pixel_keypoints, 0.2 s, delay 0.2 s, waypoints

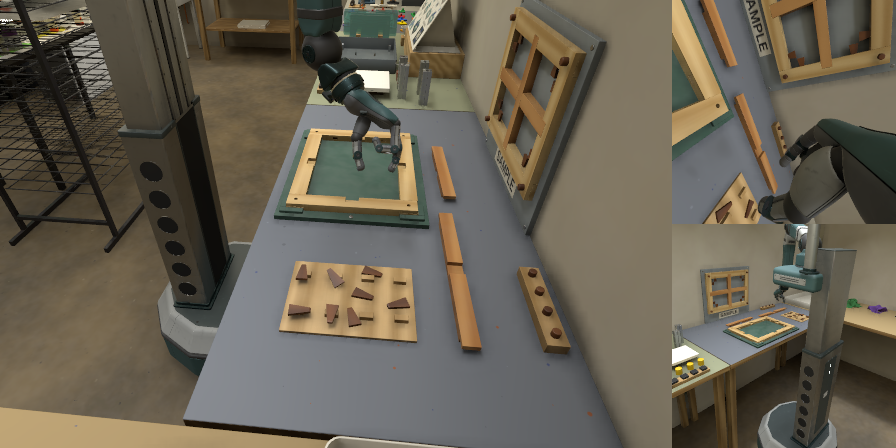R 78 -115 783, -5 100 6, 100 5 -7, 28, tips 15 17 125, 15 76 125, 7 44 74. Base. Camera 1366, 1 -79 -62

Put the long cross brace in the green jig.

R543327511528419512549421512t500500500i500500500m500500498 B500500500
